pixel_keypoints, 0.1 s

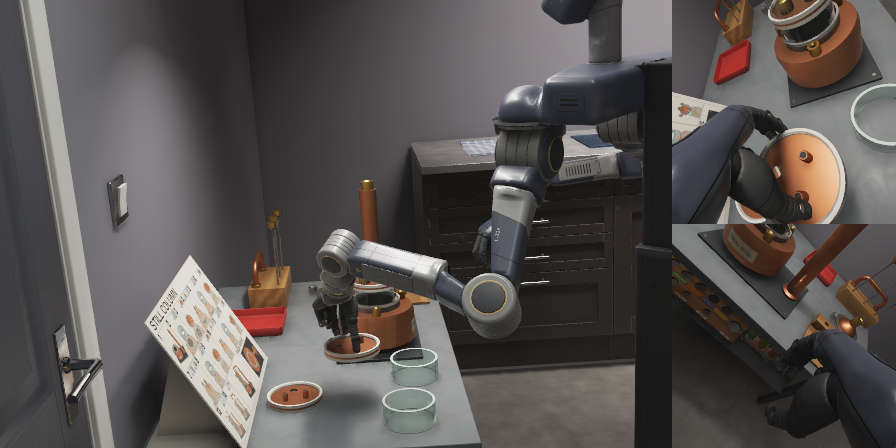R 412 99 2133, 7 97 25, -99 11 -12, 35, tips 15 22 124, 24 72 125, 6 72 125, -10 40 66, -21 39 59. L 26 233 1680, 19 96 20, 29 14 -95, 83, tips 15 1 125, 24 -96 126, 6 -96 126, -11 -43 56, -22 -42 50. Base. Camera 753, -8 -97 -24

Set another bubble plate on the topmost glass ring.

R657489501669554501647558500t500500500i500500500m500500500r500500500l500500500 L501585501519677505505660496t501480501i499510501m500510500r500500500l500500500 B516467553
